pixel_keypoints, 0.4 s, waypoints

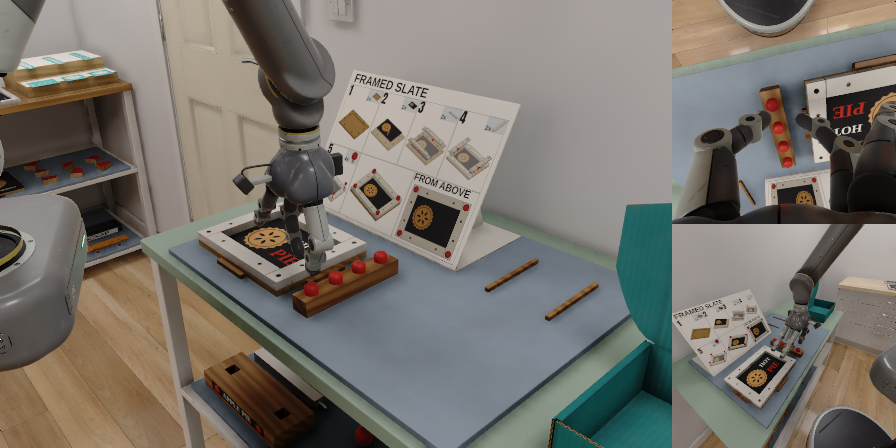R -48 44 974, 2 89 46, -44 -41 80, 32, tips 0 -29 176, 30 122 159, 0 26 178, -30 120 161. Base. Camera 563, -4 -90 -43

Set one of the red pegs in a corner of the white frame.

R470445486484563487462541486t500501500i500503498m500501500r500505495 B500500500
